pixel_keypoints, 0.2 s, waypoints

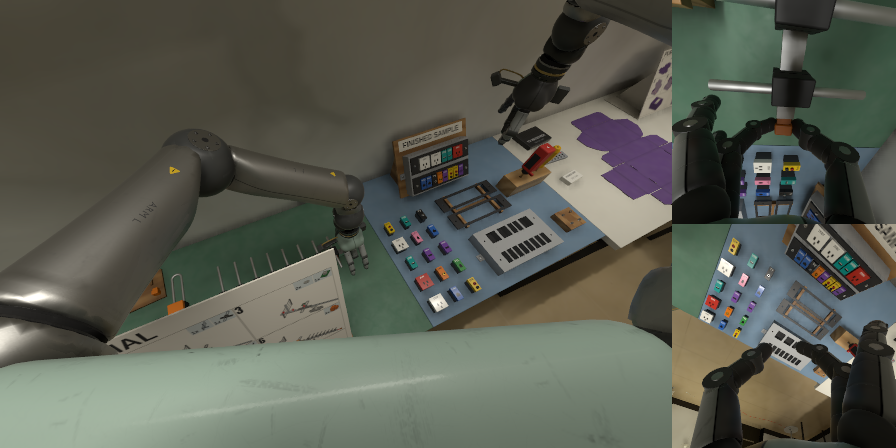R 437 -235 647, 1 52 86, 45 -77 46, 27, tips 0 -23 145, 23 93 137, 0 21 146, -23 102 129. L 40 78 814, 5 44 90, -43 -80 41, 13, tips 0 16 144, 23 -77 145, 0 -15 146, -23 -78 145. Base. Camera 847, 0 -52 -86

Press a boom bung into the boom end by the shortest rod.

R698295499666373496668354502t500500500i500505496m500500500r500500500 L510512499509530496512537503t500468481i500500500m500547464r500501500 B500500500
